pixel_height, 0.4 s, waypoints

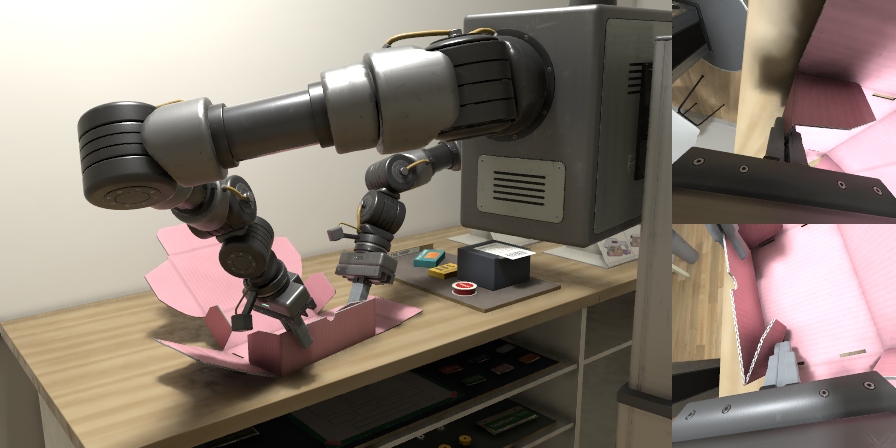R 20 456 1210, -29 83 -47, -70 15 70, 0. L -66 441 1072, 35 86 36, -71 0 70, 3. Base. Camera 492, -1 23 97, 100 3 0

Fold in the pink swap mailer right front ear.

R351305060501500497500 L302341047500501499497 B500500500
